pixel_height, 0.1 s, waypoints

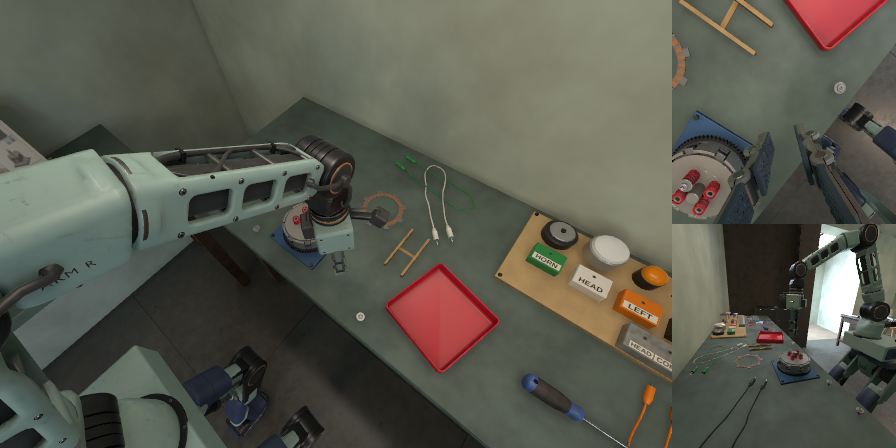R -45 574 272, 0 100 -1, 17 -1 -99, 28. Base. Camera 689, -7 84 53, 100 9 0

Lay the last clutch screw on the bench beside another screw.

R325234118501504500500 B500500500
